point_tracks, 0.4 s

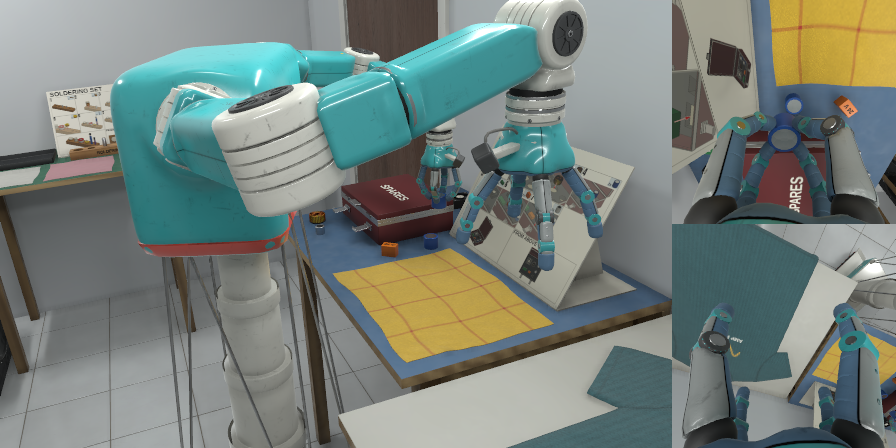R 216 8 672, 7 93 37, 5 -38 93, 126, tips 0 -73 123, 72 0 123, 0 72 123, -72 0 123. L 245 -68 1419, 6 93 37, -42 36 -83, 30, tips 0 21 123, 21 0 123, 0 -22 123, -22 0 123. Base. Camera 620, -7 -92 -37
0: (532.9, 125.1, 0.628)
1: (545.4, 258.6, 0.605)
2: (513.1, 207.6, 0.740)
3: (0.000, -0.073, 0.123)
4: (0.072, 0.000, 0.123)
5: (0.000, 0.072, 0.123)
6: (-0.072, 0.000, 0.123)
10: (438.4, 145.1, 1.374)
11: (435.3, 197.9, 1.398)
12: (441.2, 191.1, 1.440)
13: (0.000, 0.021, 0.123)
14: (0.021, 0.000, 0.123)
15: (0.000, -0.022, 0.123)
16: (-0.022, 0.000, 0.123)
base: (0.000, 0.000, 0.000)

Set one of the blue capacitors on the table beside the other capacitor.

0: (532.9, 125.2, 0.628)
1: (545.4, 258.7, 0.605)
2: (513.1, 207.7, 0.740)
10: (444.1, 172.4, 1.324)
11: (441.5, 225.5, 1.354)
12: (445.7, 219.9, 1.383)
13: (0.000, 0.011, 0.119)
14: (0.006, 0.000, 0.116)
15: (0.000, -0.007, 0.116)
16: (-0.007, 0.000, 0.116)
